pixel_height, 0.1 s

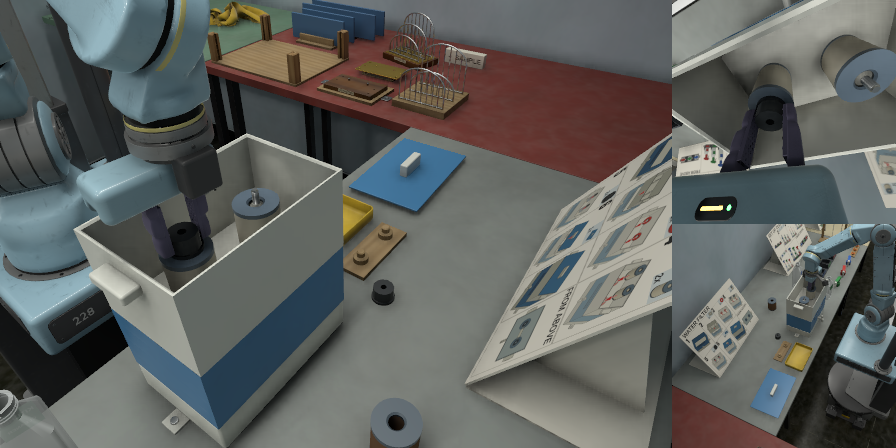R -141 282 351, 0 100 0, 70 0 72, 28. Camera 516, -1 63 78, 100 2 0

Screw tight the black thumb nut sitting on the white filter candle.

R197230233500551499495
